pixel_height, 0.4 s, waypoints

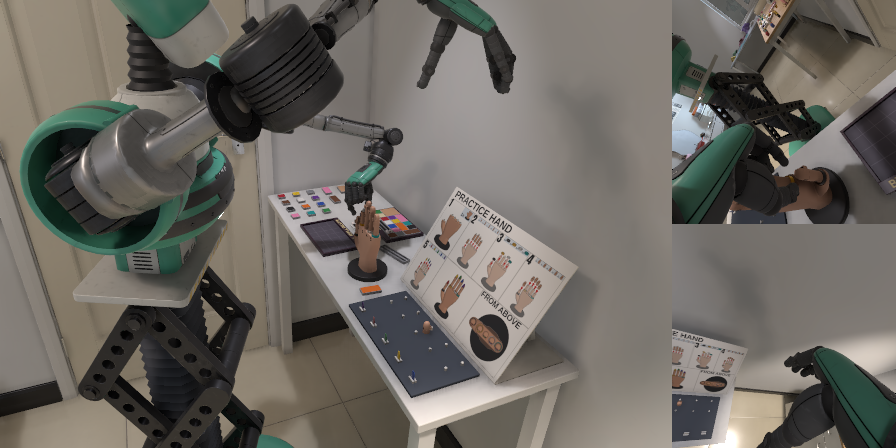R 196 162 777, 0 100 0, 100 0 -5, 96, tips 15 -12 123, 21 106 124, 4 106 125, -13 107 122, -28 104 102. L 75 623 1263, 8 96 -26, 89 5 45, 13, tips 15 -27 124, 15 -67 125, 6 -43 74, -10 -40 66, -21 -39 60. Base. Camera 792, 1 47 88, 100 -1 0

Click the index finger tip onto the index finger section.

R460081630500500500500 L362185249501486501499t500499500i500500500m500500500r500499500l500500500 B501501500
